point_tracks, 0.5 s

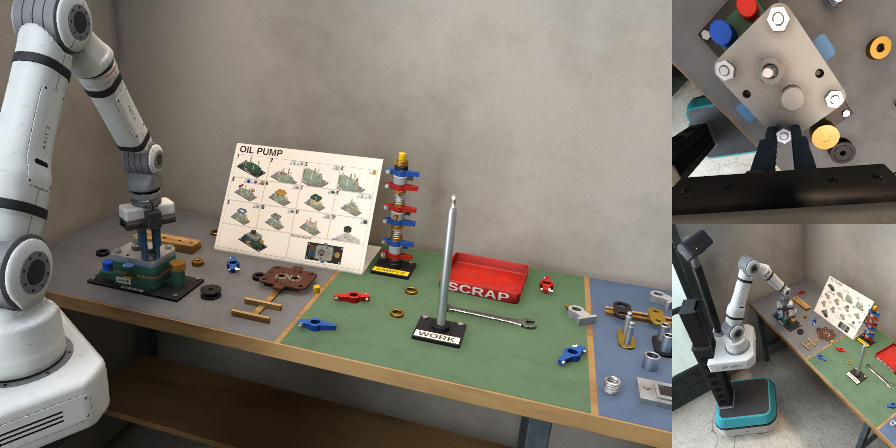R -420 67 1381, -3 94 35, 81 -18 56, 16. Base. Camera 1459, 3 -94 -35
0: (145.7, 202.6, 1.339)
1: (142.0, 254.4, 1.370)
2: (157.5, 251.1, 1.391)
base: (0.000, 0.000, 0.000)

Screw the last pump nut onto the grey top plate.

0: (145.8, 202.7, 1.339)
1: (145.5, 252.6, 1.381)
2: (154.2, 253.0, 1.381)
